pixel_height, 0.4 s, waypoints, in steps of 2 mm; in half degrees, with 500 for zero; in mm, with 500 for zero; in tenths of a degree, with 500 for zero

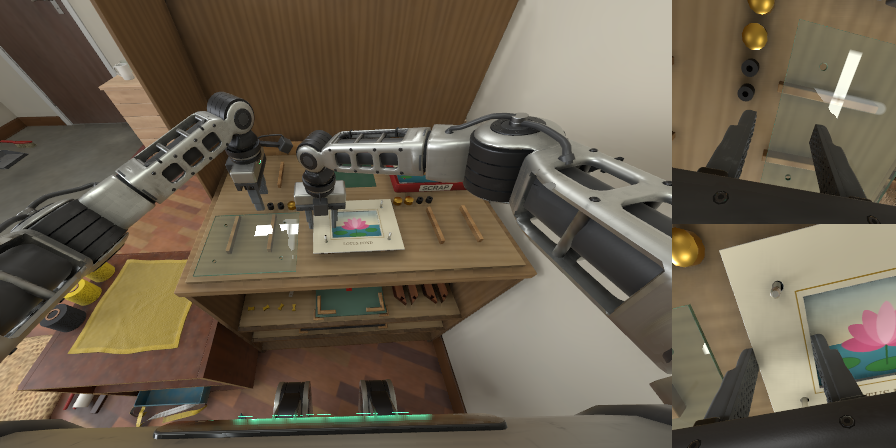R -35 447 367, 0 100 0, 100 0 6, 47. L -188 397 409, 0 100 0, 6 0 -100, 48. Base. Camera 1275, 0 78 63, 100 0 0

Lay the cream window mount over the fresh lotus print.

R322222414500500500513 L261197439500500500484 B500500500
